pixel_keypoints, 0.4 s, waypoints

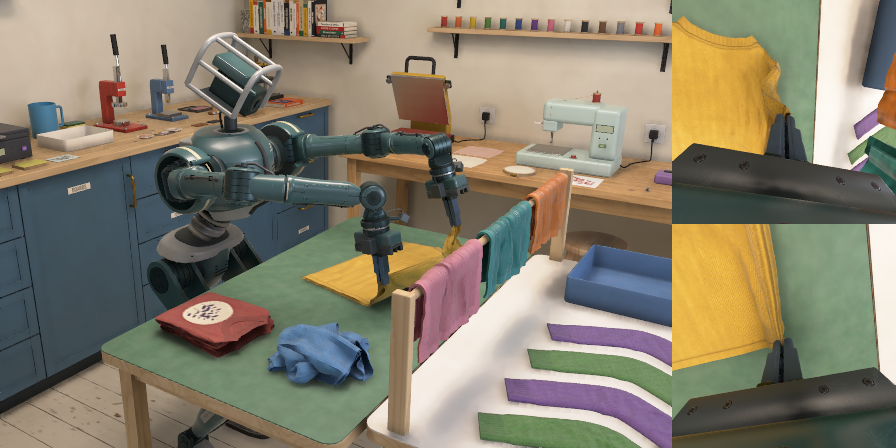R 113 134 1666, 14 96 24, 73 6 -69, 2. L 319 -7 1847, 26 95 16, 60 -4 -80, 2. Base. Camera 1534, 0 -94 -33

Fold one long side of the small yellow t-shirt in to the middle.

R537509503542580500547581503 L603430504616494505612495501
